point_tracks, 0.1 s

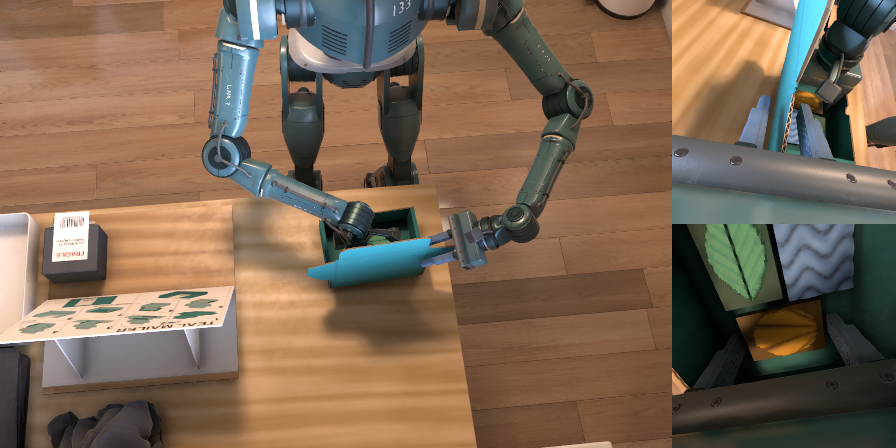R 39 65 1634, -1 36 93, 16 92 -35, 90. L 187 62 1482, -87 30 40, -17 -93 33, 30. Base. Camera 2323, 2 -36 -93
0: (353.6, 233.4, 1.522)
1: (347.8, 229.2, 1.654)
2: (355.7, 273.6, 1.615)
10: (477.6, 235.8, 1.434)
11: (421.1, 241.5, 1.490)
12: (426.2, 263.9, 1.474)
base: (0.000, 0.000, 0.000)

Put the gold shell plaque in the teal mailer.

0: (353.6, 233.2, 1.522)
1: (347.5, 228.1, 1.654)
2: (355.9, 274.4, 1.614)
10: (478.0, 235.6, 1.434)
11: (421.5, 241.3, 1.490)
12: (426.6, 263.8, 1.473)
